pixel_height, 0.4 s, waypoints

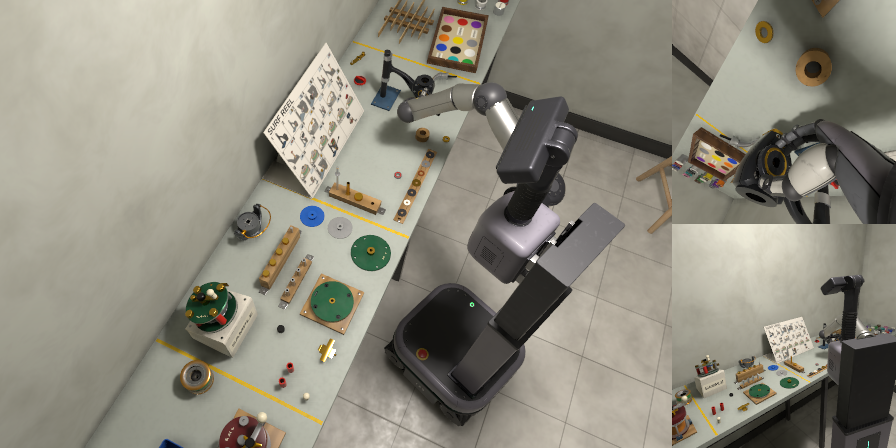R 300 1401 1313, 43 0 90, -16 98 7, 38, tips 13 13 104, 20 63 105, 5 64 105, -8 36 47. Base. Camera 1515, 0 87 50, 100 0 0

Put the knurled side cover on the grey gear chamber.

R422094114521500540485t501521495i499489498m501491497r500500500 B500500500
